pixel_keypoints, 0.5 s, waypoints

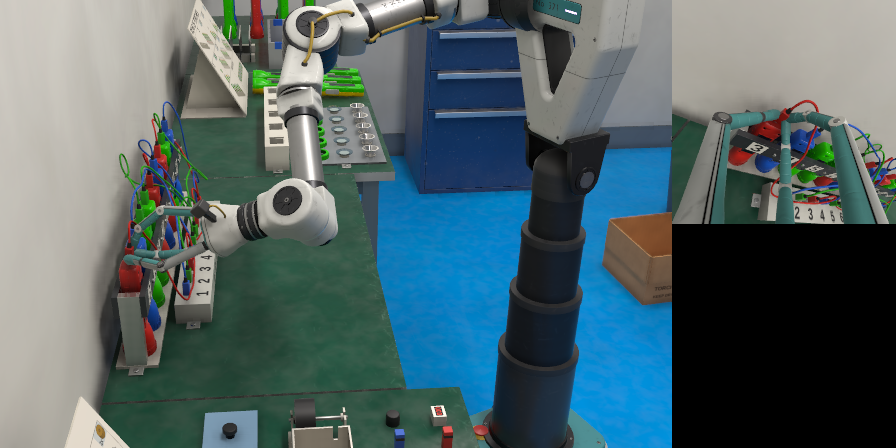R -328 47 1381, -93 24 29, 9 -60 79, 5, tips 0 -13 198, 3 6 196, -3 5 197. Base. Camera 863, 0 -89 -45

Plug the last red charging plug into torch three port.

R363520503292566491304527516t500535484i466476478m532478478 B500500500
